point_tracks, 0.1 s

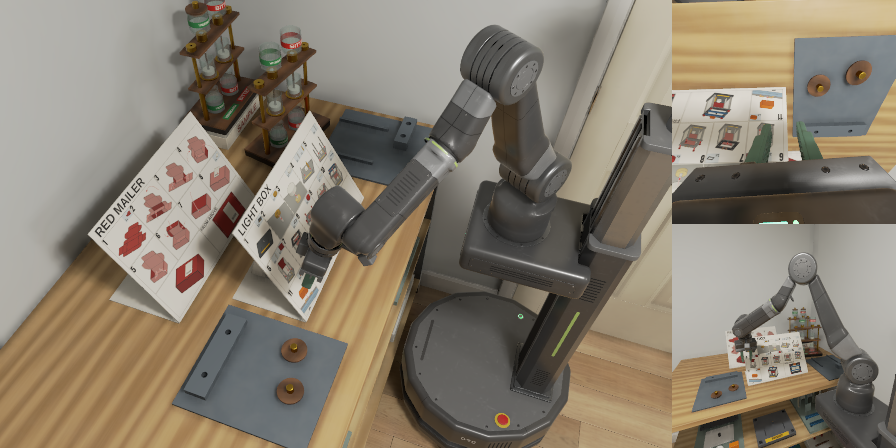R -52 105 1194, -24 56 79, -29 73 -61, 33. Base. Camera 1165, 0 -65 -76
0: (322.9, 242.9, 1.099)
1: (313.8, 263.9, 1.210)
2: (305.7, 284.1, 1.178)
base: (0.000, 0.000, 0.000)

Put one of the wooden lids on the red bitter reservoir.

0: (311.9, 272.1, 1.098)
1: (304.3, 291.4, 1.209)
2: (295.9, 312.3, 1.176)
